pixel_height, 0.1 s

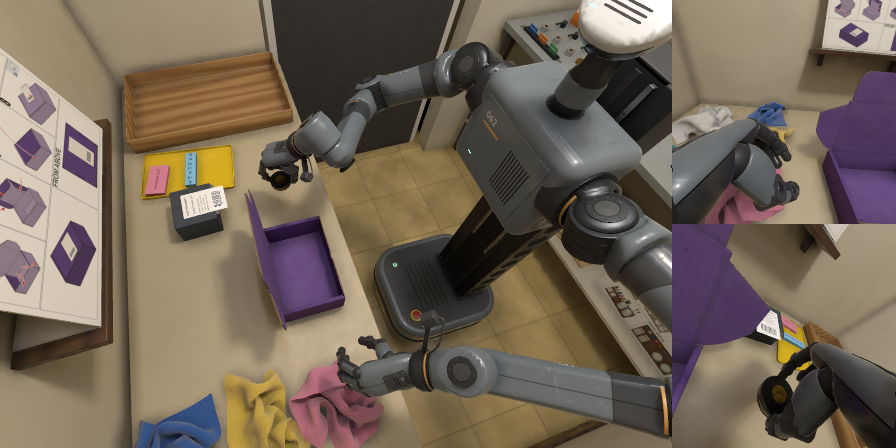R -122 729 547, 1 99 10, -97 -1 22, 32, tips 16 13 123, 26 78 125, 6 45 63, -14 43 56. L 61 702 110, -38 76 53, 82 0 58, 29, tips 17 -24 124, 26 -69 125, 6 -70 125, -15 -69 121. Base. Camera 857, 3 87 49, 100 -4 0

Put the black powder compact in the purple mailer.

R287189127499485499485t503519497i498480496m500500500r500500500 L353348154500500500501t500500500i500499500m500500500r500500500 B500500500
